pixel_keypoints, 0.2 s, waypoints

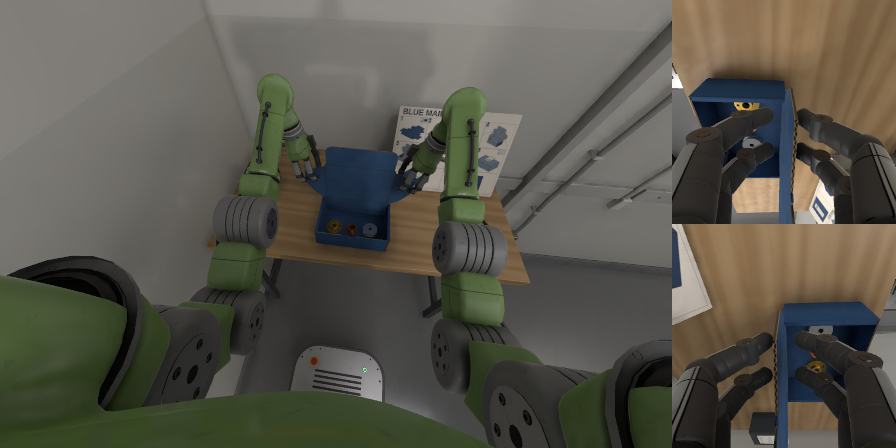R 217 -127 700, -23 48 85, -16 84 -52, 18, tips 18 -17 147, 18 17 147, -18 18 146, -18 -19 146. L -76 -162 723, 25 53 81, 12 -85 52, 18, tips 18 17 147, 18 -17 147, -18 -17 147, -18 17 147. Base. Head 8 56. Camera 1570, 0 -56 -83

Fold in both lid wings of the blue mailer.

R590396500568434494568442505t500508500i500493500m500494500r500507500 L461378500477419494475427505t500492500i500508500m500507500r500491500 B500500500 E498500
